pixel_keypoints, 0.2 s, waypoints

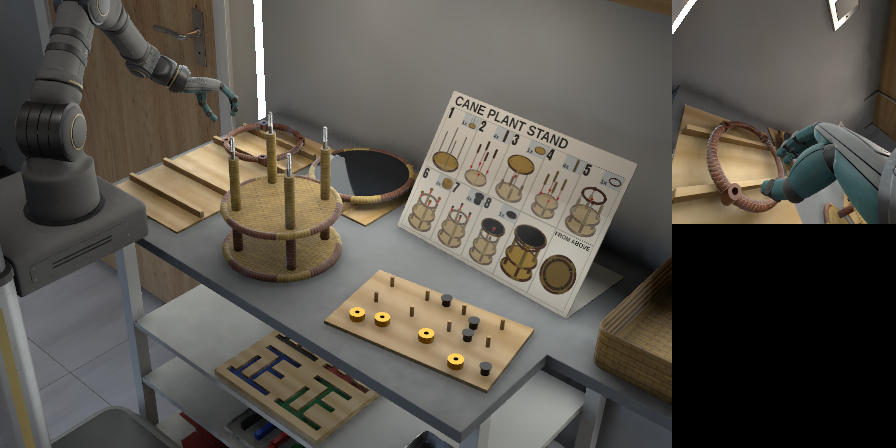R -262 -256 2072, 35 78 51, 93 -32 -15, 34, tips 13 16 105, 18 62 106, 4 62 105. Base. Camera 1005, 1 -84 -53

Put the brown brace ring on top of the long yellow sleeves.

R366288509376360509399347508t500500500m500501500 B500500500
